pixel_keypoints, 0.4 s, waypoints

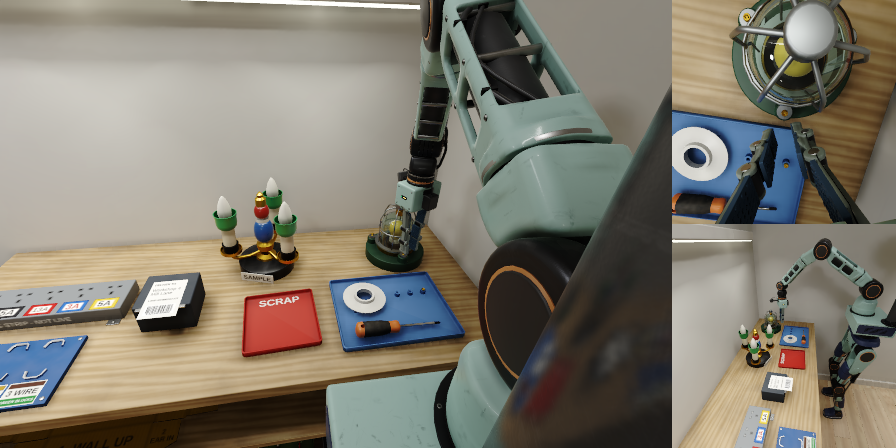R 199 55 852, -2 86 51, 83 -27 48, 22. Base. Camera 580, 2 -86 -51

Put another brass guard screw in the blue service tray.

R574468522560526529575524513 B500500500
